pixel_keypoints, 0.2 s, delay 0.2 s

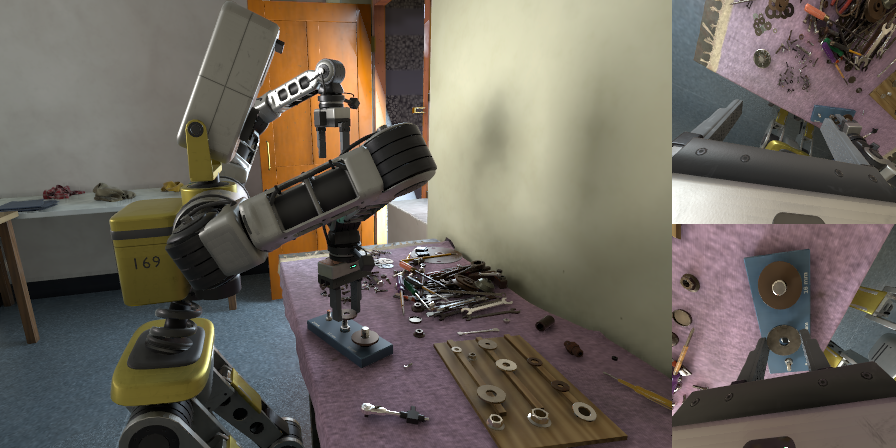R 23 185 883, 4 97 25, -74 19 -64, 44. L -8 -184 1101, 3 97 25, 50 20 -84, 110. Base. Camera 472, -4 -97 -25

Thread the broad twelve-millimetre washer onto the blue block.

R506556508517628504498641512 L495326499 B500500500
